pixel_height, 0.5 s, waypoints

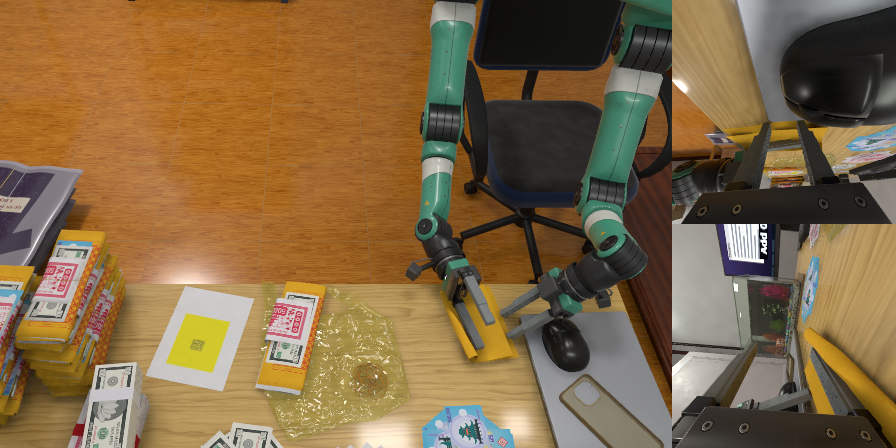R 292 941 547, 27 0 -96, 0 100 0, 78. L 361 981 589, -59 81 -6, 9 0 -100, 38. Base. Camera 998, 2 76 65, 100 -2 0

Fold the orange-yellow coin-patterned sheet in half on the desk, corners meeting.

R480328053499499500502 L496313039501494496500 B500500500
